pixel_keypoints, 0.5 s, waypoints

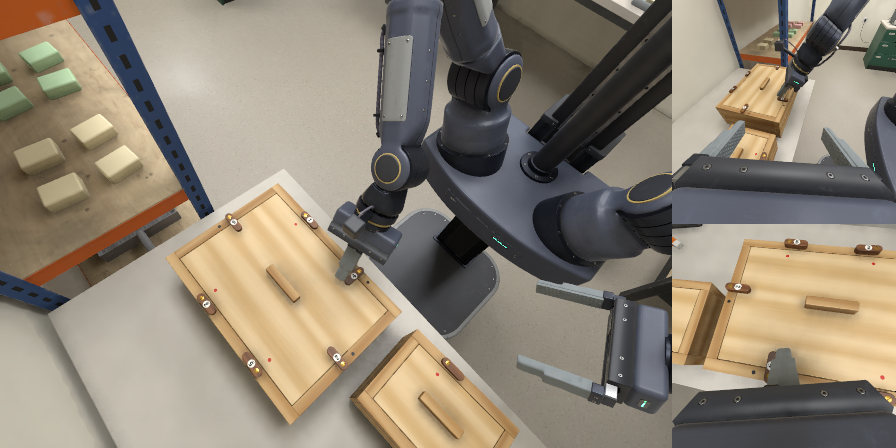R 13 88 605, -37 77 52, -83 -52 18, 0. L 267 132 437, -80 -17 58, 52 -68 52, 110. Camera 704, 9 -45 -89

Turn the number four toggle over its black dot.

R553512487527591488518582488 L822703500
